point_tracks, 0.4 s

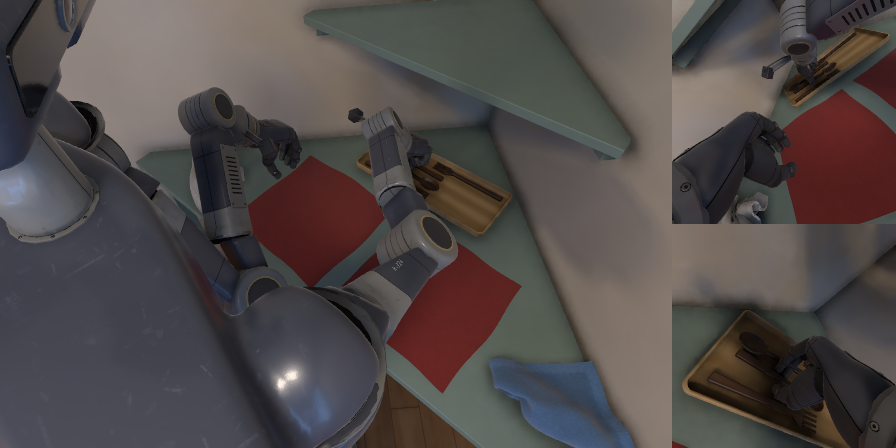R 171 -141 1030, 5 59 81, 70 -59 39, 17, tips 15 31 125, 23 63 125, 6 63 125, -10 40 66, -21 39 60. L -109 -118 865, 5 59 81, -65 63 -42, 24, tips 15 -28 125, 21 -67 125, 4 -66 125, -12 -67 122, -28 -69 109. Base. Camera 776, -5 -59 -81
0: (408.2, 129.4, 0.933)
1: (398.7, 170.6, 1.023)
2: (408.3, 162.5, 1.037)
3: (0.015, 0.031, 0.125)
4: (0.023, 0.063, 0.125)
5: (0.006, 0.063, 0.125)
6: (-0.010, 0.040, 0.066)
7: (-0.021, 0.039, 0.060)
10: (273.3, 121.4, 0.768)
11: (275.6, 172.6, 0.856)
12: (290.4, 160.6, 0.874)
13: (0.015, -0.028, 0.125)
14: (0.021, -0.067, 0.125)
15: (0.004, -0.066, 0.125)
16: (-0.012, -0.067, 0.122)
17: (-0.028, -0.069, 0.109)
base: (0.000, 0.000, 0.000)

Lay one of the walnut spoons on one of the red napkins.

0: (408.3, 129.4, 0.933)
1: (399.6, 169.9, 1.024)
2: (407.7, 163.1, 1.036)
3: (0.015, 0.036, 0.125)
4: (0.023, 0.058, 0.125)
5: (0.006, 0.058, 0.125)
7: (-0.021, 0.039, 0.059)
10: (273.4, 121.3, 0.769)
11: (275.8, 172.5, 0.856)
12: (290.5, 160.6, 0.874)
13: (0.015, -0.028, 0.124)
17: (-0.028, -0.068, 0.109)
